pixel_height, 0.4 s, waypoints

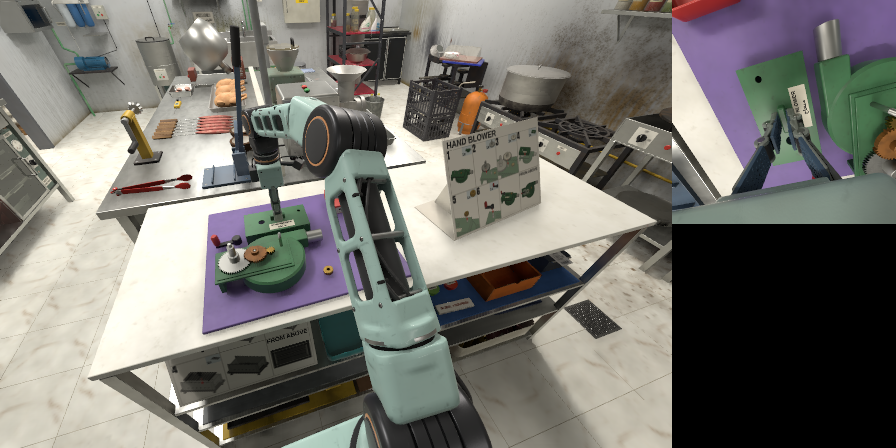R -180 517 635, 0 100 1, 30 1 -95, 11. Base. Camera 589, 0 66 75, 100 0 0

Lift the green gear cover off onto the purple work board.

R276213069500500500521 B500500500
